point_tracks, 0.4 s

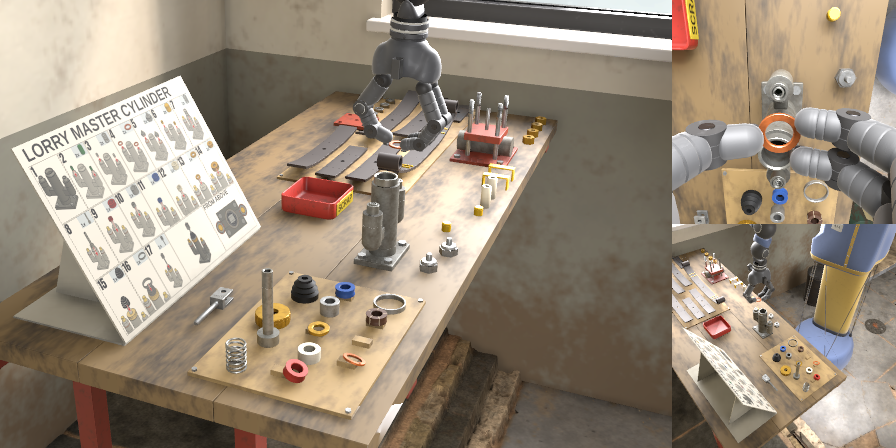R 105 -131 1376, -4 90 43, 91 21 -36, 20, tips 0 -26 159, 15 17 161, -15 16 161. Base. Camera 629, 2 -91 -41
0: (404.7, 72.1, 1.324)
1: (387.9, 141.4, 1.383)
2: (410.4, 145.8, 1.368)
3: (0.000, -0.026, 0.159)
4: (0.015, 0.017, 0.161)
5: (-0.015, 0.016, 0.161)
base: (0.000, 0.000, 0.000)

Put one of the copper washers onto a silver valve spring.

0: (401.2, 101.7, 1.360)
1: (390.6, 169.4, 1.415)
2: (404.4, 171.7, 1.406)
3: (0.000, -0.021, 0.157)
4: (0.015, 0.013, 0.159)
5: (-0.015, 0.012, 0.159)
